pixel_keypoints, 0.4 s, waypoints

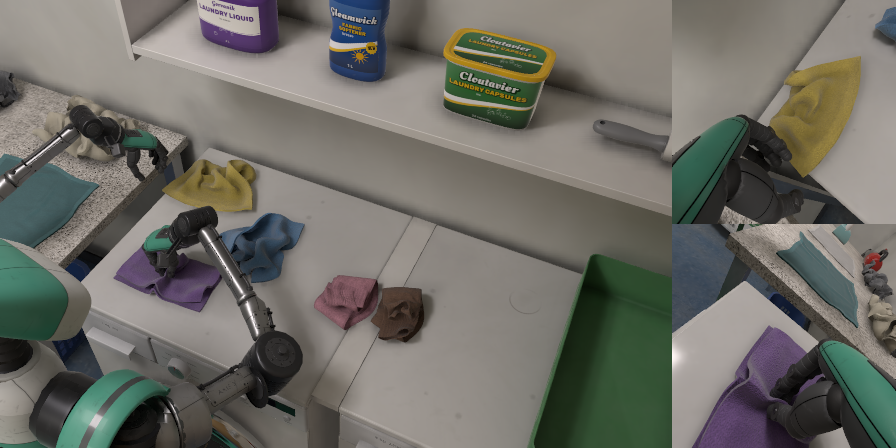R -382 104 1541, -2 68 73, -91 -31 27, 4, tips 16 32 125, 21 51 126, 7 51 126, -12 47 122, -27 49 109. L -451 -127 1672, 0 69 72, -78 45 -43, 34, tips 15 -22 124, 21 -71 126, 4 -72 125, -13 -72 122, -28 -74 109. Base. Camera 2066, 0 -69 -72

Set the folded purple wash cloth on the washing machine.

R317496481330554482323551481t505543479i497478489m498487493r500500500l500500500 L305363500t500500500i500500500m500500500r500500500l500500500 B500500500
